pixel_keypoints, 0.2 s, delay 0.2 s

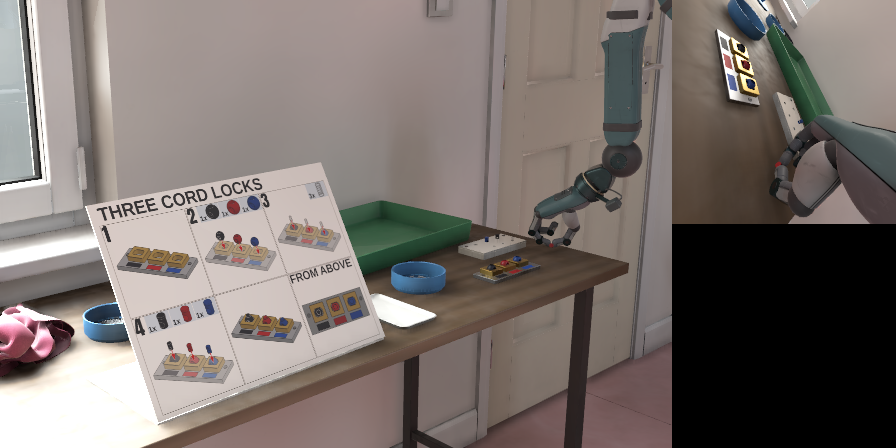R 443 47 1895, -1 88 47, -97 -12 20, 0, tips 17 36 107, 19 53 108, 7 44 71. Base. Camera 563, 0 -96 -27

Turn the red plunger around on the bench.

R720450515716535498707532502t500502499i500499500m500500500 B500500500
